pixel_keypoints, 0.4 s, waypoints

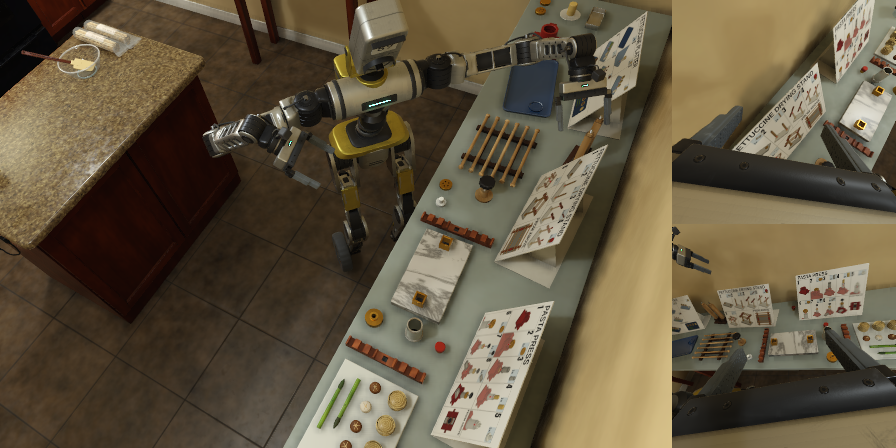R -36 -154 1354, 87 45 21, -32 83 -46, 110. L 698 -283 1420, 17 94 28, -97 11 22, 110. Base. Camera 1572, -10 -53 -84

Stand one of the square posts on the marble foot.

R446382500 L755280549743351545781324569 B500500500
